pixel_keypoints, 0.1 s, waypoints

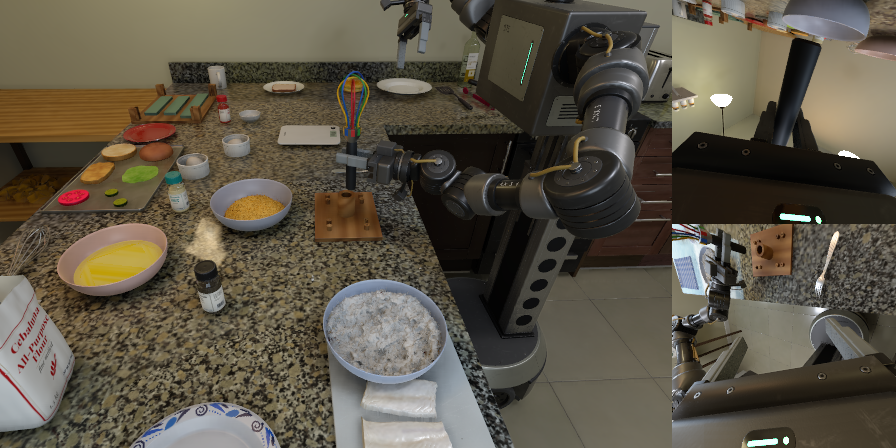R 203 -457 1053, -10 99 2, -29 -5 96, 110. L 19 -154 867, -92 -23 31, -39 53 -76, 23. Camera 559, 1 -82 -58

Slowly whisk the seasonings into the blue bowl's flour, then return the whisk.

R578184500 L554409543503397551506392530
